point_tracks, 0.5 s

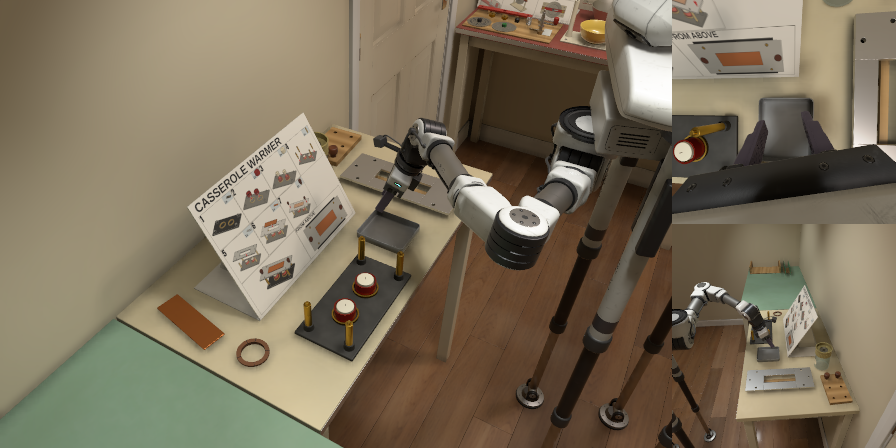R 118 -60 1438, -37 61 70, 32 -63 71, 48. Base. Camera 1011, -1 -75 -66
0: (405.4, 165.7, 1.354)
1: (379.4, 207.2, 1.414)
2: (386.7, 190.5, 1.463)
base: (0.000, 0.000, 0.000)

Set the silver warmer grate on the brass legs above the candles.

0: (412.7, 150.6, 1.463)
1: (387.8, 187.2, 1.532)
2: (399.4, 173.6, 1.576)
